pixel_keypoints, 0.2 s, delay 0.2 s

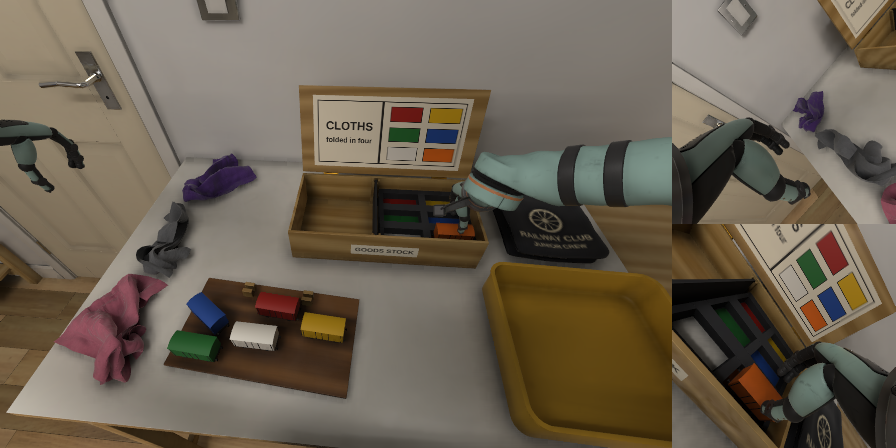R 248 -10 633, 15 69 71, 6 -73 69, 37, tips 13 14 105, 17 64 105, 3 65 106. L -461 -85 527, 1 69 73, -16 72 -68, 50, tips 13 -8 105, 18 -70 106, 4 -70 105. Base. Head 5 38. Camera 563, -1 -68 -73

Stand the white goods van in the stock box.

R631418496625507493618474500t500500500i500500500m500500500 L172321500t500499500i500500500m500500500 B500500500
